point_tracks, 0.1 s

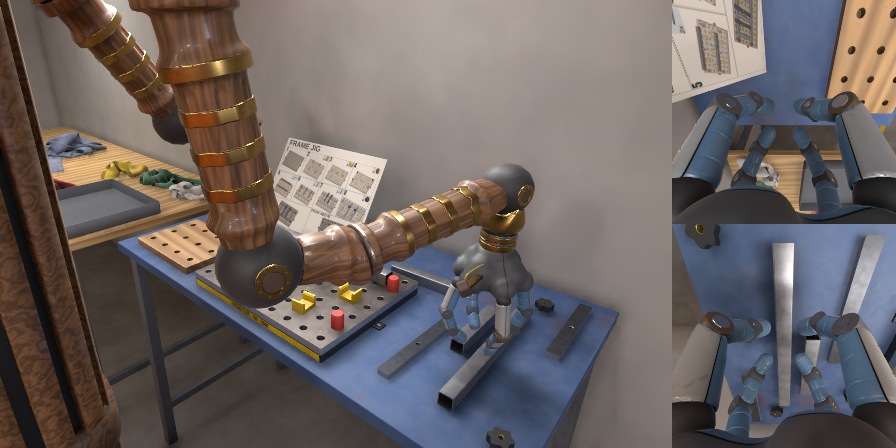R 270 202 829, -1 92 40, -5 -40 92, 55, tips 0 -37 179, 37 0 179, 0 37 179, -37 0 179. L -312 -196 1454, -1 92 39, 5 39 -92, 42, tips 0 31 179, 31 0 179, 0 -30 179, -31 0 179. Base. Camera 1454, 1 -92 -39
0: (490.6, 275.7, 0.782)
1: (488.3, 345.2, 0.795)
2: (474.1, 320.2, 0.863)
3: (0.000, -0.037, 0.179)
4: (0.037, 0.000, 0.179)
5: (0.000, 0.037, 0.179)
6: (-0.037, 0.000, 0.179)
10: (235.9, 125.4, 1.407)
11: (237.5, 165.1, 1.426)
12: (240.2, 160.0, 1.482)
13: (0.000, 0.031, 0.179)
14: (0.031, 0.000, 0.179)
15: (0.000, -0.030, 0.179)
16: (-0.031, 0.000, 0.179)
base: (0.000, 0.000, 0.000)

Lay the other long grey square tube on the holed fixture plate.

0: (499.0, 269.4, 0.811)
1: (497.4, 336.6, 0.824)
2: (482.6, 313.0, 0.893)
3: (0.000, -0.038, 0.179)
10: (236.1, 125.5, 1.407)
11: (237.7, 165.2, 1.426)
12: (240.5, 160.1, 1.483)
